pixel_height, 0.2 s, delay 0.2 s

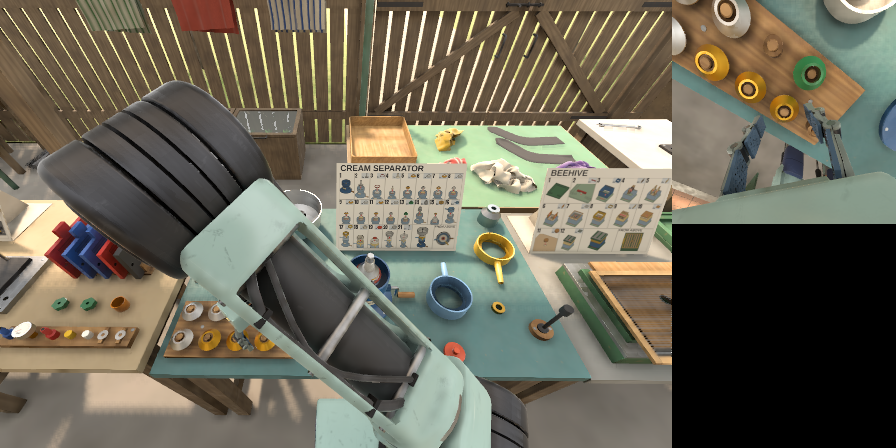R -190 696 282, 0 100 0, 66 0 75, 70. Base. Camera 765, 0 73 69, 100 0 0

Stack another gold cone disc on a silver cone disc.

R261332059500500500500 B500500500
